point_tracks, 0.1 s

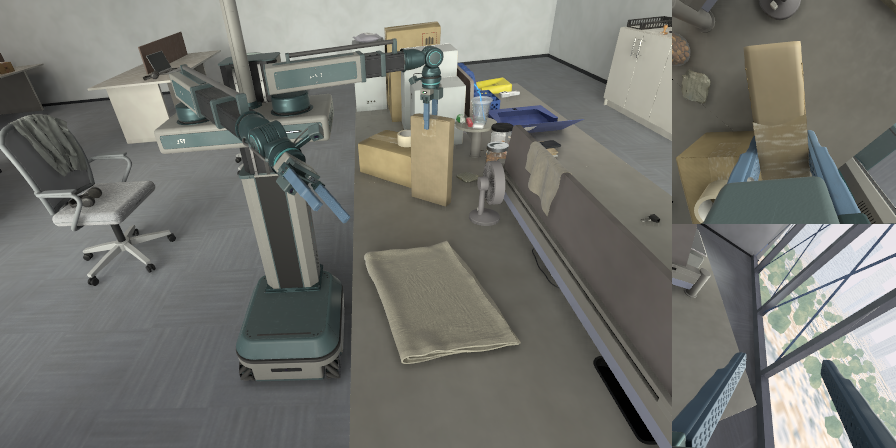R -11 -25 712, 54 64 -55, -55 -23 -80, 78. L 353 -375 1512, 11 84 54, -68 46 -58, 40. Camera 848, -10 -84 -53
0: (295.5, 170.4, 0.778)
1: (343.5, 215.4, 0.752)
2: (312.2, 201.3, 0.673)
10: (430.1, 90.4, 1.447)
11: (425.1, 125.4, 1.494)
12: (433.7, 120.4, 1.529)

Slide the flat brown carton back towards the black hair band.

0: (295.4, 170.2, 0.778)
1: (343.4, 215.3, 0.752)
2: (312.1, 201.2, 0.673)
10: (431.6, 93.0, 1.416)
11: (426.4, 128.4, 1.465)
12: (434.8, 123.9, 1.496)
